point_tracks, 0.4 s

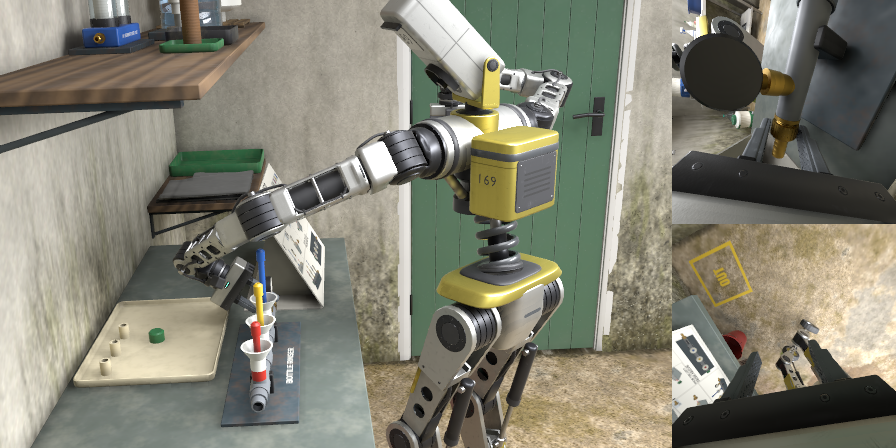R 311 -207 1983, 3 95 31, 100 0 -10, 66. L -156 186 1675, 84 52 16, -55 80 25, 37. Base. Camera 1529, -3 -95 -32
0: (449.9, 103.2, 1.945)
1: (433.2, 147.4, 1.987)
2: (465.0, 147.1, 1.979)
10: (222.5, 277.1, 1.655)
11: (260.9, 313.2, 1.682)
12: (273.9, 294.3, 1.668)
base: (0.000, 0.000, 0.000)

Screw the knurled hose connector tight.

0: (449.8, 103.2, 1.945)
1: (433.1, 147.4, 1.987)
2: (464.9, 147.1, 1.978)
10: (226.0, 272.1, 1.651)
11: (257.9, 313.9, 1.681)
12: (276.0, 294.1, 1.667)
